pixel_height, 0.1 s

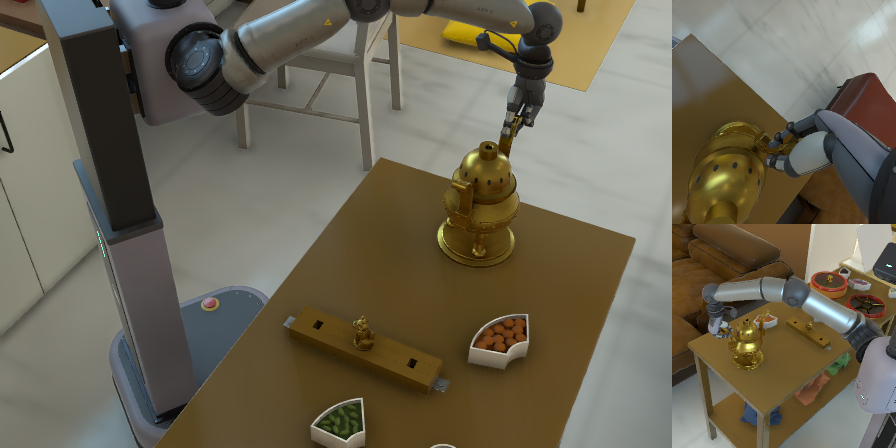R 294 880 1164, -37 75 -55, 45 66 60, 5, tips 11 23 105, 20 39 103, 6 42 103, -8 36 47. Base. Camera 1071, -1 69 73, 100 1 0

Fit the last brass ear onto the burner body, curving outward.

R508130194500500500506t500497499i501504500m500505500r500500500 B500500500
